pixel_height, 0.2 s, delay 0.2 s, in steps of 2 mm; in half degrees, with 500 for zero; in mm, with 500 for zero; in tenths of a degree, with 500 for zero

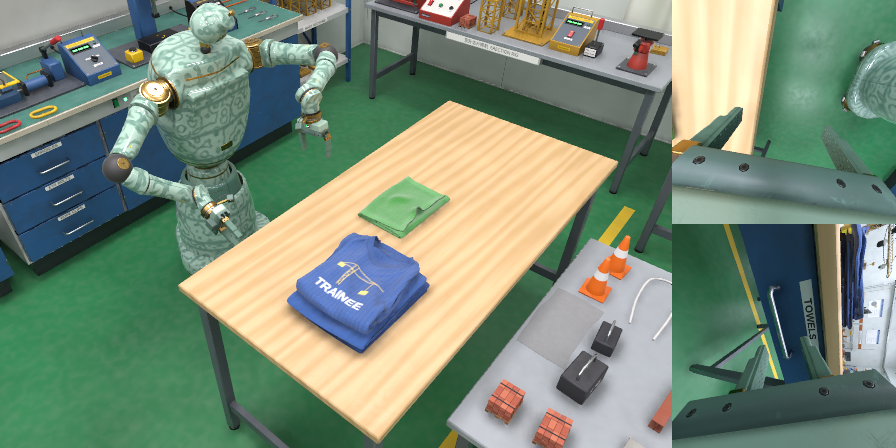R -352 1298 1454, 69 41 -60, 32 -91 -27, 45. L -81 1131 1747, 10 99 -9, -75 14 65, 110. Base. Camera 2033, -1 65 76, 100 1 0

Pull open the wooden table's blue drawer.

R243246358500500500496 L316149451 B500500500
